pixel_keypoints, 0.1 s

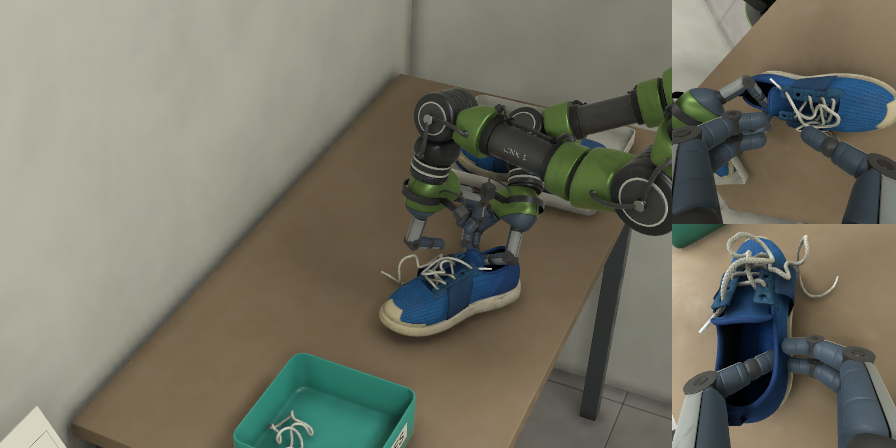R 233 64 1876, -57 80 18, -48 -50 72, 1, tips 0 -11 128, 12 7 130, -12 8 131. L 188 22 1781, 37 63 68, -81 58 -10, 33, tips 0 25 129, 12 -24 130, -12 -24 130. Base. Camera 1213, -1 -81 -59

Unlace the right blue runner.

R682475502643564503636556501t500515490i500489494m500485491 L599453503609544499629517503t500492496i500505498m500505498 B500500500
